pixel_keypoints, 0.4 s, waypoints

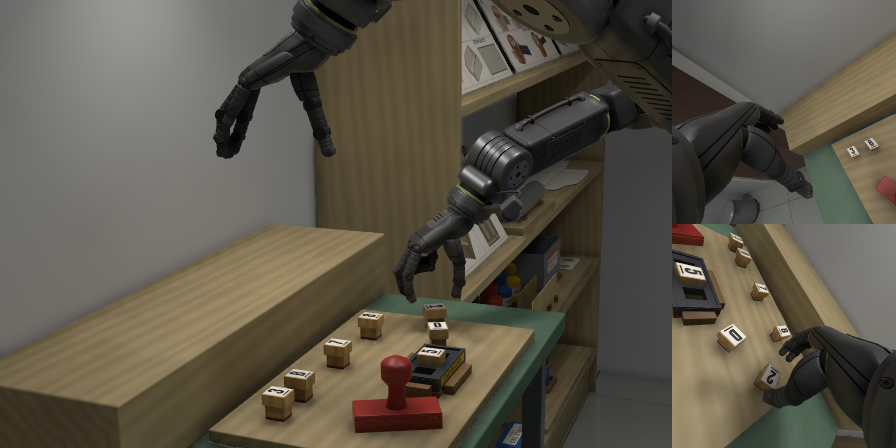R 135 94 1411, 2 97 23, -99 6 -14, 51, tips 12 7 105, 20 71 105, 5 71 105, -8 34 55, -18 32 50. L -57 -77 1010, 3 97 24, 97 3 -25, 81, tips 13 10 103, 18 -89 104, 3 -90 105, -11 -90 102, -24 -88 86. Base. Camera 506, -3 -97 -24

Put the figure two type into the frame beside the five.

R597494503617616503576620504t500506500i500492500m500493500r500500498l501500499 L437200499491384499395382499 B500500500
